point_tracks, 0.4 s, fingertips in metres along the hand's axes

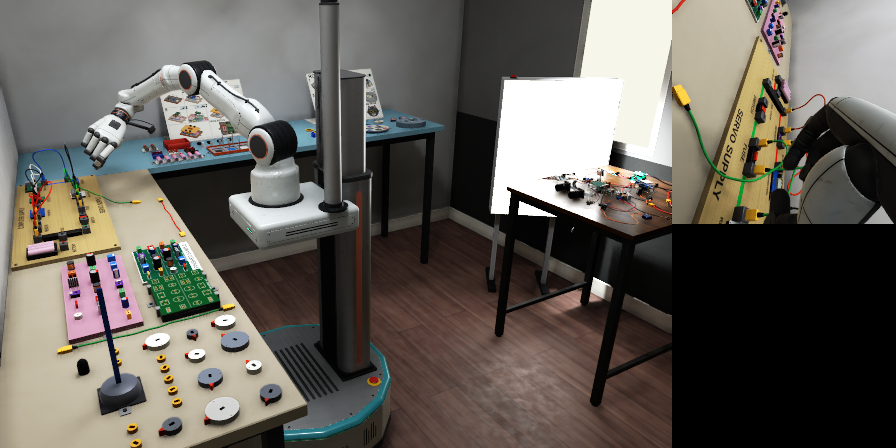R -840 -195 1901, -52 85 8, 23 23 -95, 14, tips 24 42 155, 25 91 157, 9 62 106, -14 57 94, -30 55 84. Base. Camera 1516, -2 -92 -39
0: (111.8, 137.9, 1.891)
1: (95.8, 166.7, 1.917)
2: (94.0, 168.0, 1.885)
3 thumb: (0.024, 0.042, 0.155)
4 index: (0.025, 0.091, 0.157)
5 middle: (0.009, 0.062, 0.106)
6 ring: (-0.014, 0.057, 0.094)
7 little: (-0.030, 0.055, 0.084)
base: (0.000, 0.000, 0.000)

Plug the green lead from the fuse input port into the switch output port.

0: (117.4, 139.4, 1.876)
1: (107.6, 171.0, 1.910)
2: (105.5, 172.4, 1.878)
4 index: (0.024, 0.092, 0.157)
5 middle: (0.009, 0.062, 0.105)
6 ring: (-0.014, 0.058, 0.093)
